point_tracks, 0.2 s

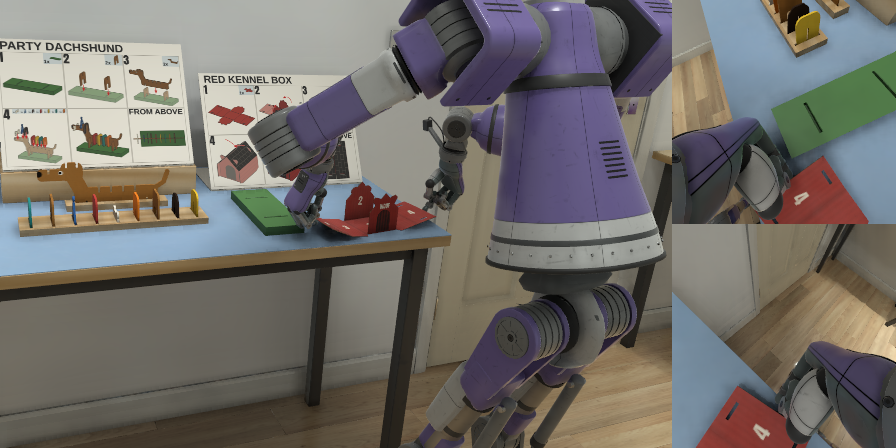R 219 -38 1768, -59 80 7, 59 38 71, 0, tips 21 44 80, 18 48 125, 6 44 75, -10 40 67. L -46 -7 1586, 34 65 68, 78 -60 18, 0, tips 21 -44 80, 17 -48 125, 6 -43 74, -10 -40 66. Base. Camera 578, 9 -93 -34
0: (455.7, 167.0, 1.760)
1: (423.7, 205.6, 1.761)
2: (427.9, 208.9, 1.775)
3: (0.021, 0.044, 0.080)
4: (0.018, 0.048, 0.125)
5: (0.006, 0.044, 0.075)
6: (-0.010, 0.040, 0.067)
10: (292.3, 181.6, 1.505)
11: (317.2, 217.0, 1.588)
12: (310.0, 222.5, 1.584)
13: (0.021, -0.044, 0.080)
14: (0.017, -0.048, 0.125)
15: (0.006, -0.043, 0.074)
16: (-0.010, -0.040, 0.066)
base: (0.000, 0.000, 0.000)

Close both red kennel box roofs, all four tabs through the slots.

0: (454.2, 169.7, 1.760)
1: (422.4, 208.6, 1.761)
2: (426.6, 211.8, 1.776)
4: (0.017, 0.048, 0.124)
5: (0.006, 0.043, 0.075)
10: (292.4, 181.5, 1.505)
11: (317.3, 216.8, 1.588)
12: (310.0, 222.4, 1.584)
15: (0.006, -0.043, 0.075)
